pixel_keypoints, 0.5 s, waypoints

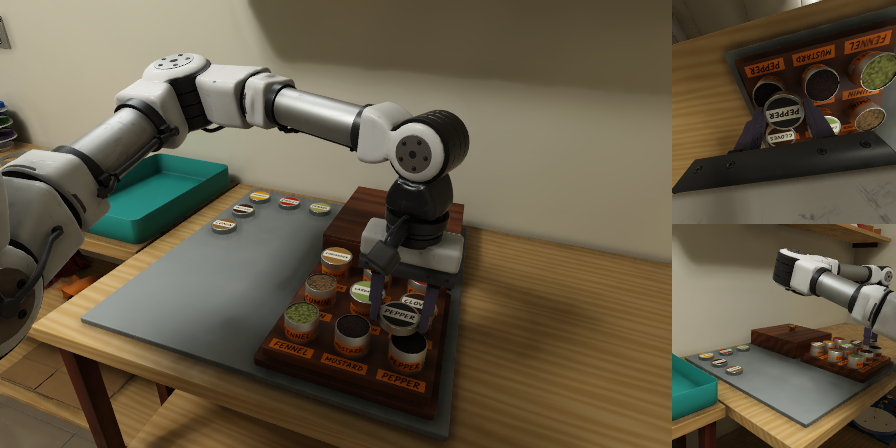R 82 117 511, -6 88 48, -95 -20 25, 52. Base. Camera 1302, 5 -88 -48

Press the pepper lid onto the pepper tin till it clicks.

R587537471594665477551649470 B500500500
